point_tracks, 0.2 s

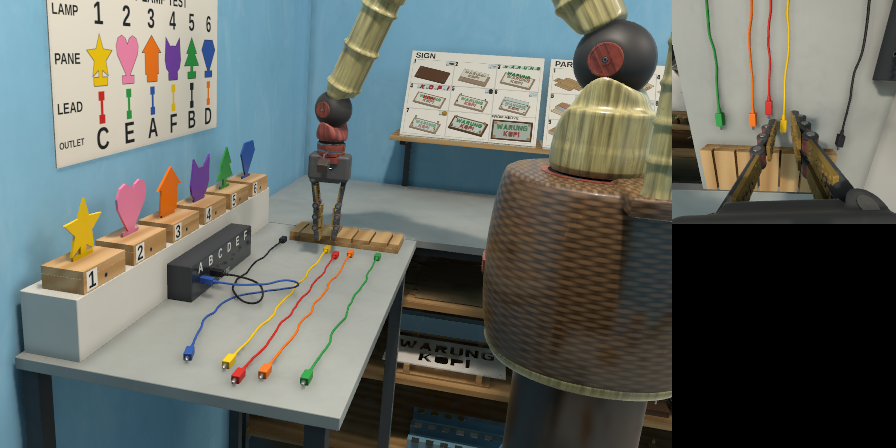R -22 15 1476, -6 96 27, -99 -10 13, 22. Base. Camera 471, 6 -96 -27
0: (328.4, 178.4, 1.444)
1: (334.3, 230.4, 1.474)
2: (316.3, 228.5, 1.479)
base: (0.000, 0.000, 0.000)

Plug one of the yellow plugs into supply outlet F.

0: (328.6, 187.7, 1.452)
1: (334.7, 239.0, 1.484)
2: (316.6, 237.5, 1.486)
